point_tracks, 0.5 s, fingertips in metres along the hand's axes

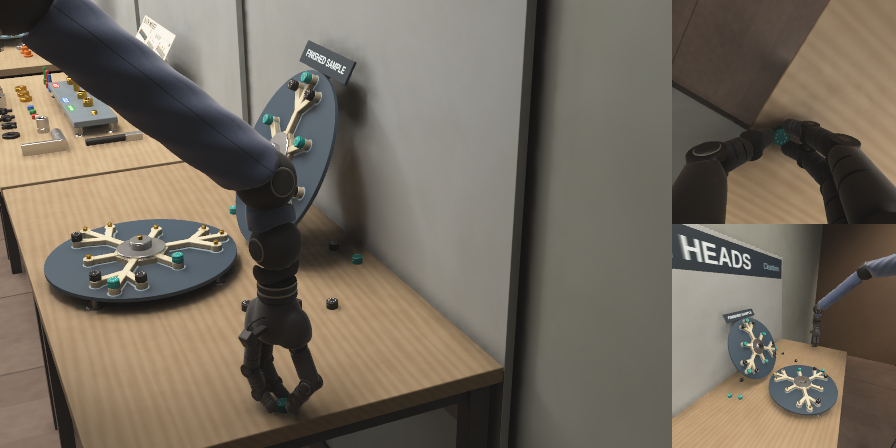R -85 270 1433, 1 92 39, -81 -23 55, 8, tips 0 -24 174, 15 8 177, -15 7 176. Base. Camera 822, -2 -92 -39
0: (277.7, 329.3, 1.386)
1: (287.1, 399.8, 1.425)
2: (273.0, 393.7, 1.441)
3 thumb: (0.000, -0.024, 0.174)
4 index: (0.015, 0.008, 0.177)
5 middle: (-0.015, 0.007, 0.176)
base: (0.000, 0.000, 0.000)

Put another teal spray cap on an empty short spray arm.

0: (272.9, 311.6, 1.384)
1: (279.0, 381.4, 1.427)
2: (269.1, 377.0, 1.438)
3 thumb: (0.000, 0.003, 0.163)
4 index: (0.015, -0.012, 0.167)
5 middle: (-0.015, -0.011, 0.167)
